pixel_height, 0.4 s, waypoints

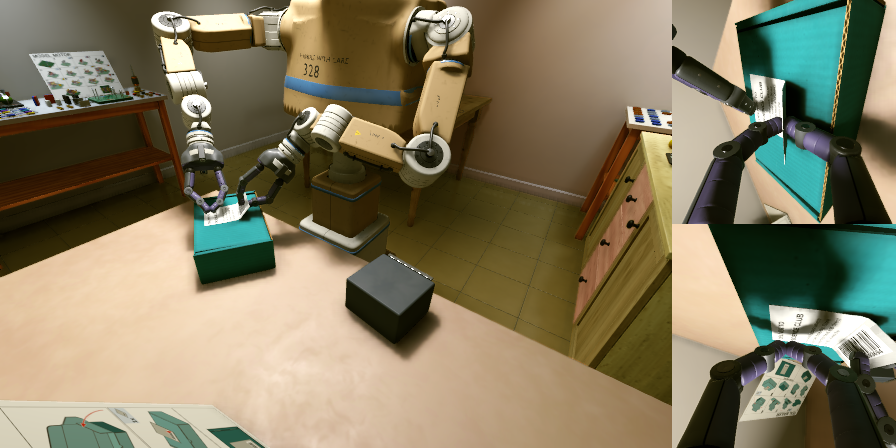R -286 361 625, 20 72 -66, 93 7 36, 0, tips 0 -5 146, 0 8 146. L -210 362 652, -68 68 -26, 63 73 25, 0, tips 0 6 145, 0 -6 146. Base. Camera 465, 1 54 84, 100 -2 0

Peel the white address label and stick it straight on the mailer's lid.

R210214084500500500500t500508496i500489494 L245200103500500500500t500494497i500512494 B500500500
